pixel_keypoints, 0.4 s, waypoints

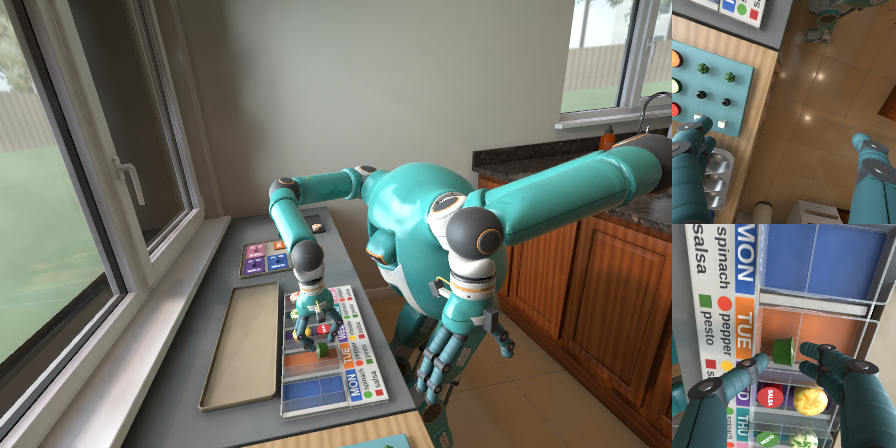R -37 290 813, 11 93 35, -95 21 -24, 33, tips 0 -25 146, 12 25 146, -12 24 146. L 211 232 515, 11 94 33, 91 -22 34, 126, tips 0 83 141, 12 -82 142, -12 -82 142. Base. Camera 604, -9 -94 -34

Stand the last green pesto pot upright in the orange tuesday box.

R476619507494673507477683511t500501500i500497500m500499501 L633620500t500500501i500499500m500499500
